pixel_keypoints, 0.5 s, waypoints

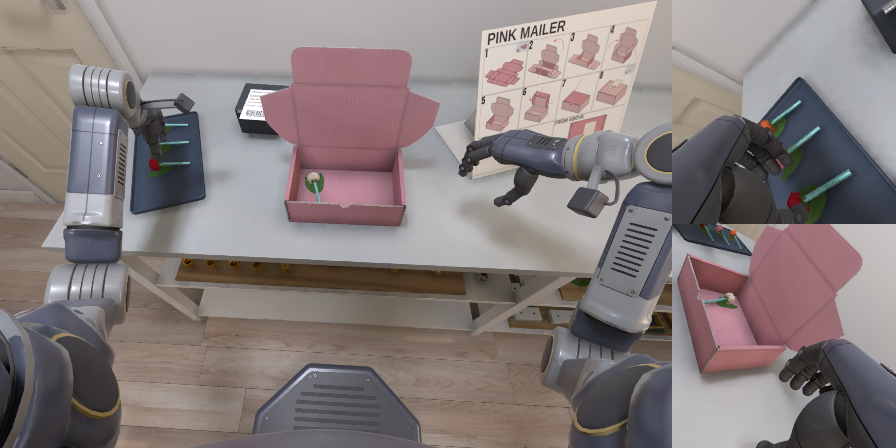R 256 -68 534, -13 39 91, -66 -72 21, 62, tips 15 9 124, 21 86 125, 4 85 125, -13 86 122, -27 88 109. L -395 -176 688, -19 56 81, 23 83 -51, 38, tips 15 -20 124, 21 -73 125, 4 -73 125, -12 -74 122, -27 -76 109. Base. Camera 564, 0 -53 -85

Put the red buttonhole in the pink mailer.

R696375499664467499627415500t500499500i500500500r500500500l500499500 L318336557333411555333391543t499493500i500509500m500509500r500511500l500509500 B500500500
